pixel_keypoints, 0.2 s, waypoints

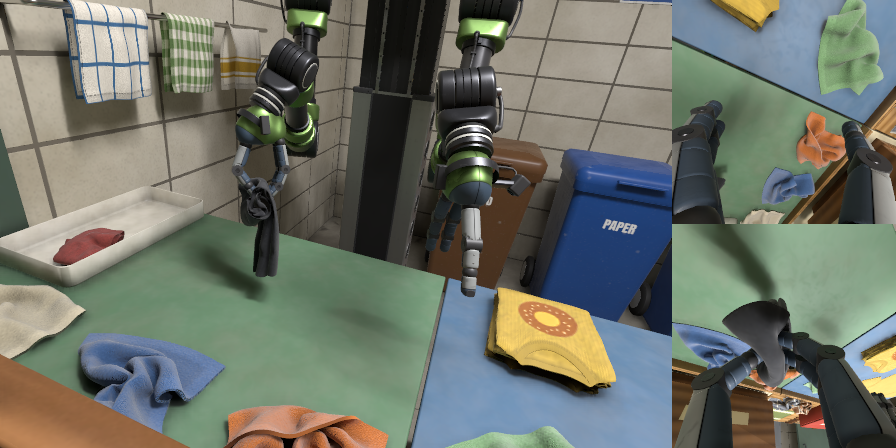R -129 -63 714, 7 98 19, 93 -13 35, 7, tips 0 -23 144, 12 0 146, -12 2 146. L 163 52 535, -8 95 30, 0 30 -95, 126, tips 0 75 145, 12 -74 147, -12 -74 147. Base. Camera 1273, 8 -90 -43

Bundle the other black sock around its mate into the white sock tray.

R411349508413446503424445496t500509497i500493496m500494497 L629428500 B500500500
